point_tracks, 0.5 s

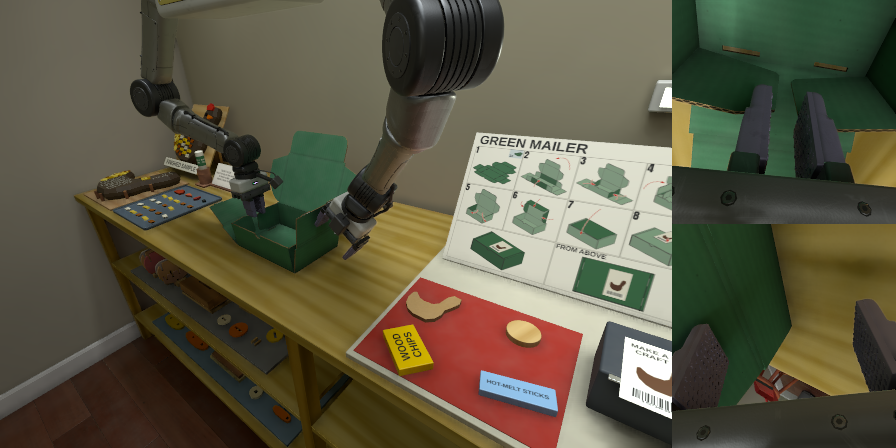R 1 28 801, -40 56 73, 64 74 -21, 90. L -230 -39 998, 10 90 43, -66 39 -65, 20. Base. Camera 478, -7 -89 -45
0: (359.0, 204.0, 0.713)
1: (320.5, 217.7, 0.812)
2: (351.1, 253.2, 0.789)
10: (245.6, 168.9, 0.946)
11: (248.9, 211.8, 0.985)
12: (260.0, 206.8, 1.011)
base: (0.000, 0.000, 0.000)

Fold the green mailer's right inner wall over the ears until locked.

0: (349.9, 202.6, 0.728)
1: (313.6, 216.6, 0.827)
2: (343.9, 251.2, 0.804)
10: (246.4, 171.7, 0.948)
11: (249.6, 214.4, 0.986)
12: (260.8, 209.3, 1.012)
